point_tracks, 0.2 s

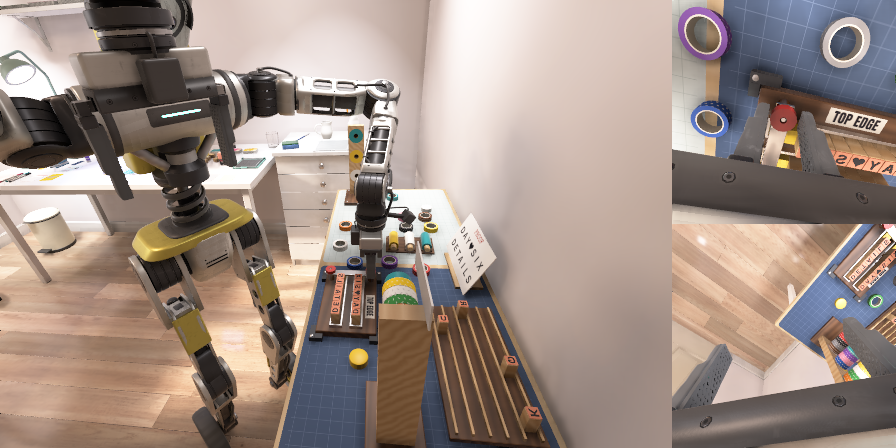R -179 -62 353, 5 86 51, 70 -39 59, 110. L 84 107 738, 5 86 50, -10 51 -86, 29. Base. Camera 526, -5 -86 -51
0: (140.6, 49.6, 0.292)
1: (116.3, 187.4, 0.315)
2: (230.7, 154.3, 0.392)
10: (370.1, 224.6, 0.677)
11: (369.9, 274.0, 0.717)
12: (369.9, 261.1, 0.759)
base: (0.000, 0.000, 0.000)

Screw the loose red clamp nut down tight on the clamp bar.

0: (140.7, 49.8, 0.292)
1: (116.4, 187.5, 0.315)
2: (230.8, 154.4, 0.392)
10: (370.0, 224.6, 0.677)
11: (374.4, 273.5, 0.718)
12: (365.6, 261.6, 0.758)
